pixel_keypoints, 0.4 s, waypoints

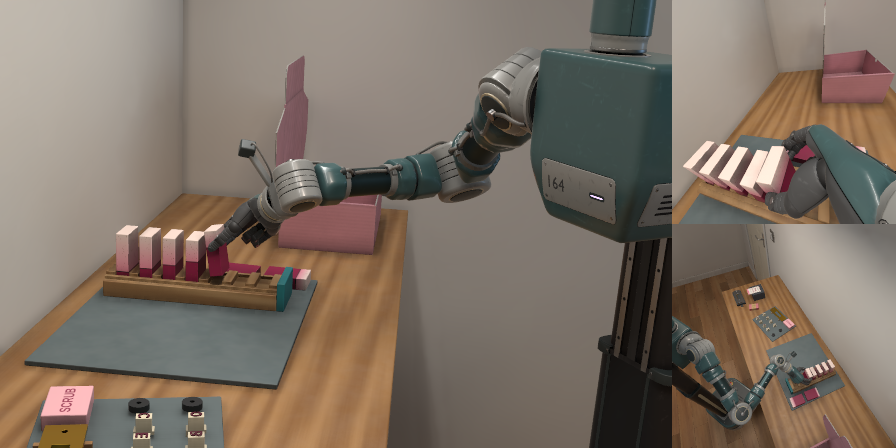R -206 29 1598, -75 63 22, 12 -20 97, 52, tips 15 10 124, 24 77 125, 6 77 125, -10 43 56, -22 42 51. Base. Camera 592, 5 -96 -28

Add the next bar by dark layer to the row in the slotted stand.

R433469501379535506387525497t502522497i499490498m500489497r500500500l500500500 B500500500
